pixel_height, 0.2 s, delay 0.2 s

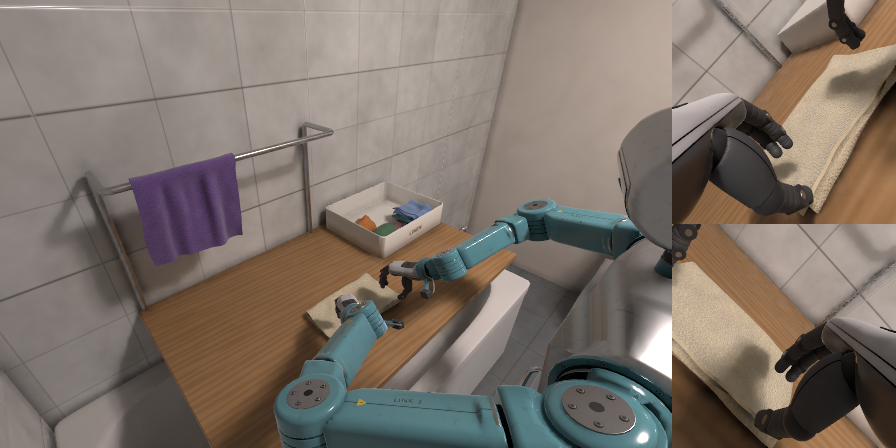R 162 692 763, -18 97 16, -72 -24 66, 45, tips 15 17 124, 22 77 125, 4 77 125. L 23 692 633, -8 97 23, 31 24 -92, 45, tips 15 -17 124, 21 -77 125, 4 -77 126. Base. Camera 762, -1 51 86, 100 1 0

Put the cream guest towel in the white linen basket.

R388296037500511501501t500499500i500500500m500500500 L346328038501503500501t500501500i500500500m500500500 B500500500
